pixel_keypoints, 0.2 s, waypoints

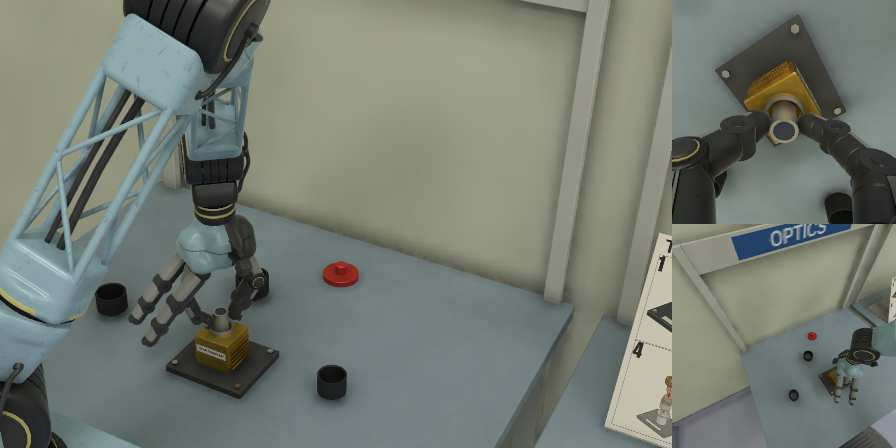R -179 137 1593, -1 85 53, -88 24 -40, 22, tips 0 -24 176, 30 124 157, 0 22 178, -30 125 157. Base. Camera 1063, 2 -85 -53

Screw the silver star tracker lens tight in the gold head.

R381533500393628497377632503t500510497i500497503m500484494r500497503 B500500500
